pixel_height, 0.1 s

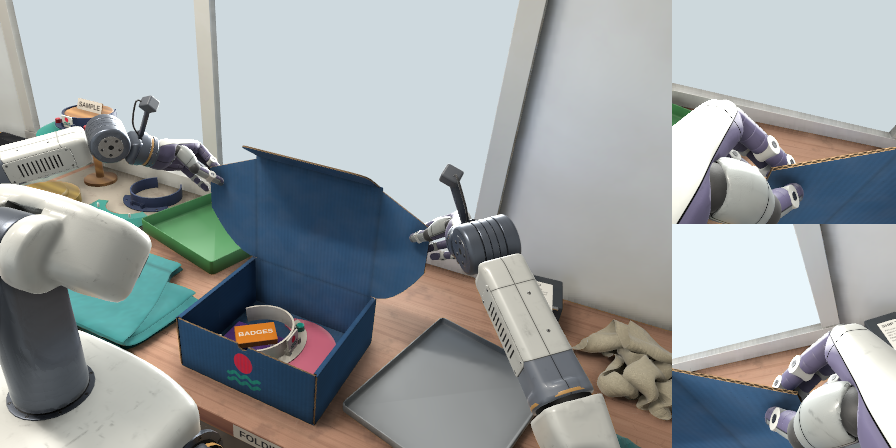R 170 453 798, -59 57 57, 69 0 72, 0, tips 14 39 124, 21 51 125, 4 53 125, -13 53 122, -28 50 109. L -211 453 995, 81 57 -15, -18 0 -98, 0, tips 15 -38 124, 21 -51 126, 4 -53 124, -12 -53 123, -28 -49 109. Camera 739, 3 48 88, 100 -6 0

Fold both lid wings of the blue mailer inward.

R409237287499519501501t502514496i499492497m500497499r501496499l500500500 L217181286499481501500t502487496i499508497m500502499r500504498l500499500
